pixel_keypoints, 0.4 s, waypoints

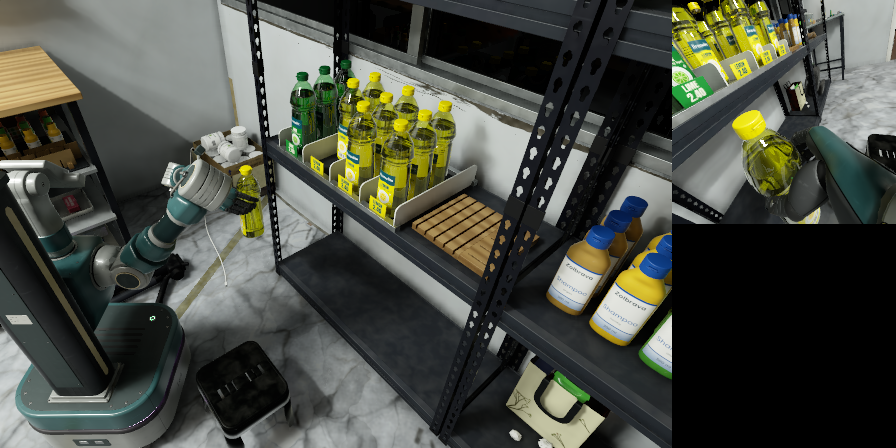R -288 -90 1355, 54 8 84, 73 45 -51, 60, tips 14 9 124, 20 85 126, 3 84 126, -13 80 122, -27 80 109. Base. Camera 1360, 1 -77 -64

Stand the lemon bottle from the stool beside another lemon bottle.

R390407433408412439425421448t504536492i501479497m501489498r500496499l500500500 B500500500
